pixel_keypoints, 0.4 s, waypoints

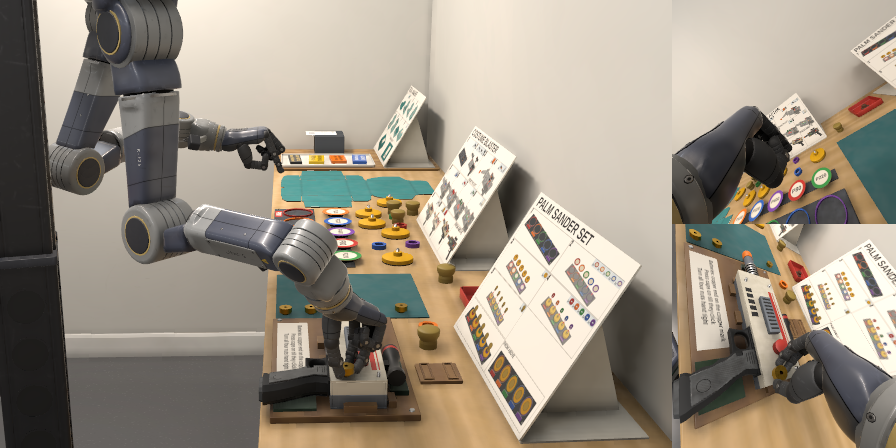R 16 211 1274, -2 96 27, 63 -20 75, 17, tips 14 29 124, 24 62 125, 6 60 126, -10 43 56, -22 42 51. L -127 -123 1886, 64 73 24, -77 62 14, 0, tips 21 -44 80, 17 -48 125, 6 -44 74, -10 -40 66, -22 -39 59. Base. Camera 614, 1 -96 -27

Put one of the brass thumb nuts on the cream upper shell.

R510596502501709512515709490t504514497i499494499m500495498r500499503l500499503 L406355500439420500445412500t500500501i500500500m500500501r500500500l500500500 B500500500
